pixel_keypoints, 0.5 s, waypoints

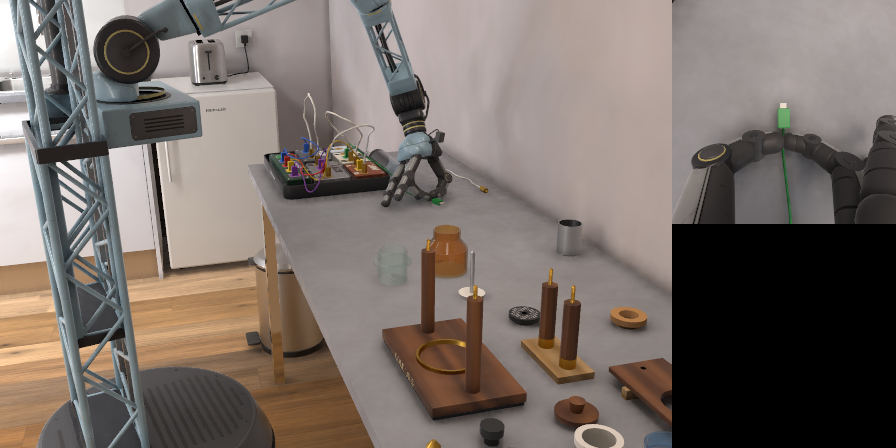R 247 -67 1928, 20 97 -17, -87 10 -48, 0, tips 0 -11 159, 30 120 162, 0 7 162, -30 120 161. Base. Camera 599, -3 -94 -33

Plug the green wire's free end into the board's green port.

R583375494596440494590441494t500504497i500487509m500492495r500485510 B500500500
